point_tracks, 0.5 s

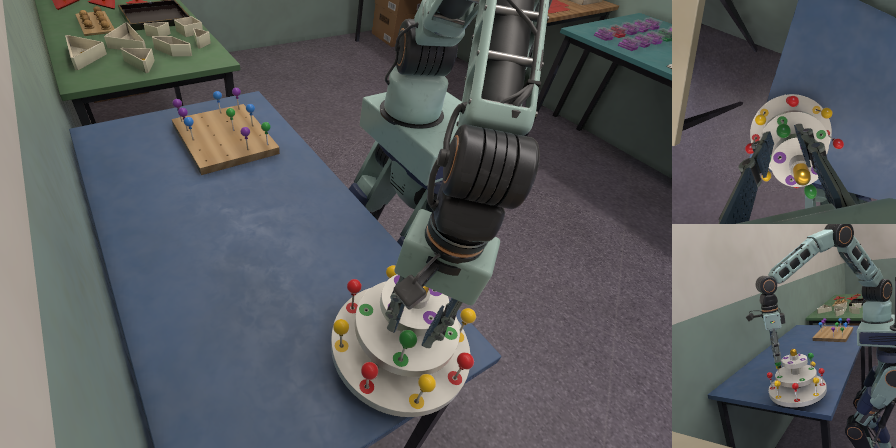R 108 141 571, -10 69 72, -90 -37 23, 40. Base. Camera 701, 7 -71 -70
0: (436.9, 272.5, 0.484)
1: (433.3, 333.3, 0.564)
2: (392.9, 315.0, 0.577)
base: (0.000, 0.000, 0.000)

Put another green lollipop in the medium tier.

0: (401.4, 197.3, 0.503)
1: (403.0, 267.5, 0.581)
2: (366.1, 248.8, 0.599)
